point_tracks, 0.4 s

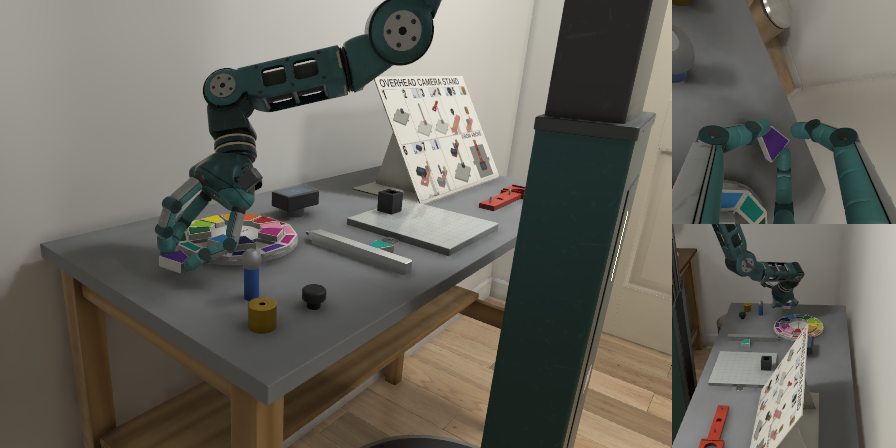R -219 34 701, -52 81 -27, -85 -53 3, 33, tips 0 -27 152, 16 9 150, -24 14 153. Base. Camera 317, 5 -95 -32
0: (225.4, 179.2, 0.734)
1: (190.6, 258.7, 0.700)
2: (158.3, 238.0, 0.702)
3: (0.000, -0.027, 0.152)
4: (0.016, 0.009, 0.150)
5: (-0.024, 0.014, 0.153)
base: (0.000, 0.000, 0.000)

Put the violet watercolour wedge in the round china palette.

0: (223.8, 170.5, 0.749)
1: (194.7, 247.7, 0.710)
2: (169.8, 234.3, 0.700)
3: (0.000, -0.021, 0.150)
4: (0.015, 0.009, 0.149)
5: (-0.016, 0.010, 0.150)
